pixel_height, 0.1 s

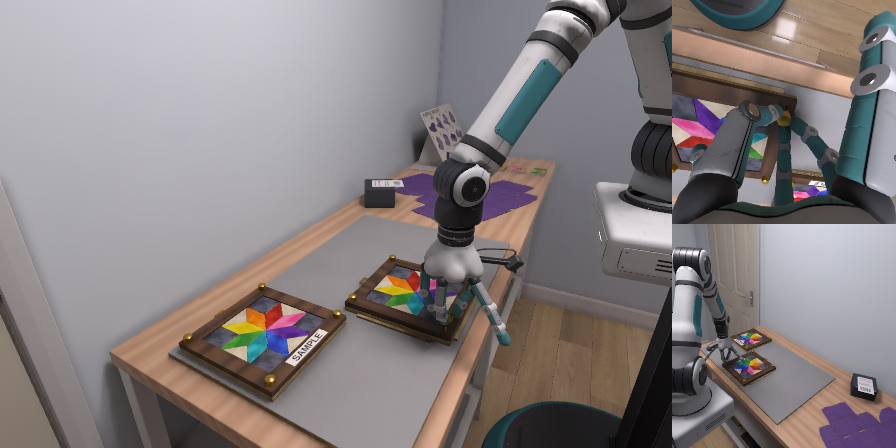R 195 446 601, 0 100 -1, -95 0 -31, 14, tips 0 -15 147, 108 -35 134, 9 12 147, -8 12 147, -110 -35 132. Base. Camera 520, -1 40 92, 100 3 0

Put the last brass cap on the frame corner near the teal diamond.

R446317064500500500486t500502500i500500500m499499499r502498499l499500499 B500500500
